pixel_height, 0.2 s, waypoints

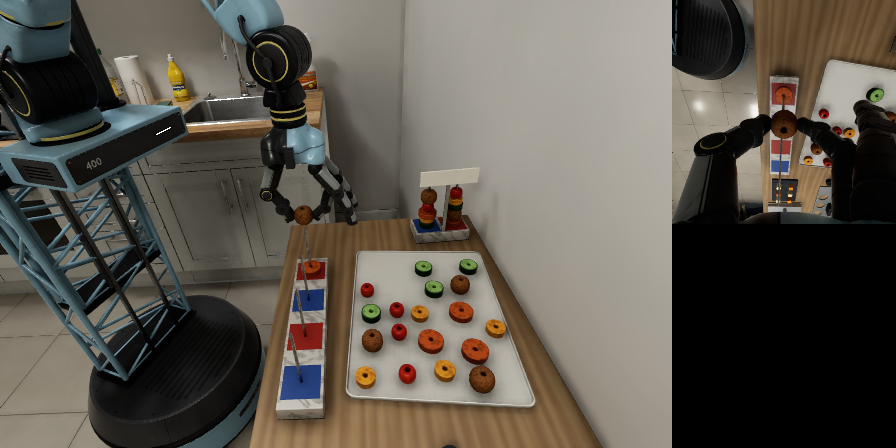R -92 358 583, 0 100 0, 100 0 0, 31, tips 0 -28 176, 30 99 175, 0 26 178, -30 95 176. Camera 546, -4 56 83, 100 7 0

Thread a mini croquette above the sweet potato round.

R302211184500500500485t500508498i500500500m500488497r500500500
